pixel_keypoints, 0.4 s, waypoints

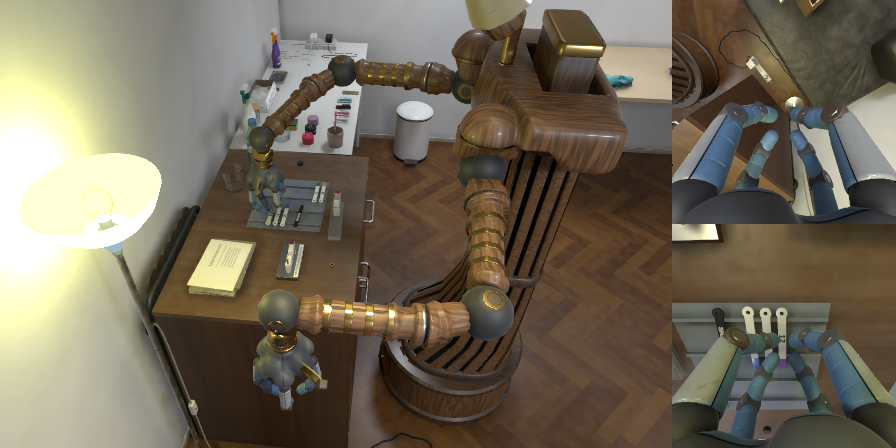R -243 -65 1810, 0 75 67, -62 -52 58, 26, tips 0 -23 179, 23 0 179, 0 23 179, -22 0 179. L -108 376 1145, 1 74 67, 3 67 -74, 33, tips 0 26 179, 26 0 179, 0 -26 178, -27 0 179. Base. Camera 2062, 0 -74 -67

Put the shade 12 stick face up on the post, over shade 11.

R430442511438487509430475512t500500500i500500500m500500500r500500500 L449699500452761498453726502t500500500i500500500m500500500r500500500 B500500500
